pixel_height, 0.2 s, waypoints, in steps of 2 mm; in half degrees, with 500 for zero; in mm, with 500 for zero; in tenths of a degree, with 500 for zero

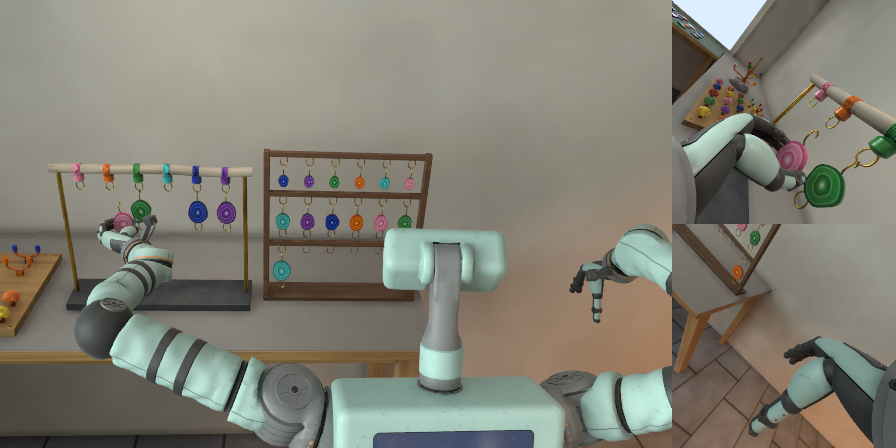R 529 683 1016, 0 100 0, -8 0 100, 81, tips 13 -10 103, 18 89 104, 3 90 105. L -437 673 1231, -7 0 100, 99 -11 7, 37, tips 12 -14 104, 17 -63 105, 3 -65 106. Base. Camera 1707, 3 47 88, 100 -6 0

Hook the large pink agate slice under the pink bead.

R585301512 L099217523500500499485t501486498i499508499m500506499
